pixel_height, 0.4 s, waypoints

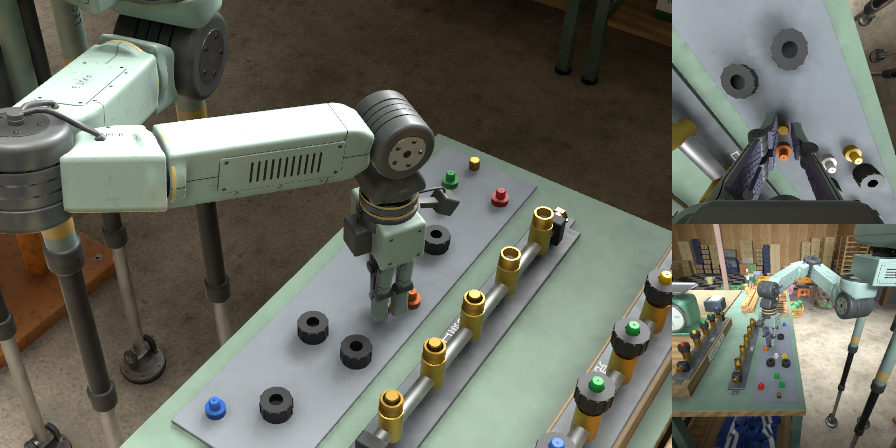R 54 883 800, 0 100 0, -42 0 91, 17. Camera 916, 0 69 72, 100 0 0

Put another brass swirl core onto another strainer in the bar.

R383295035500500500491
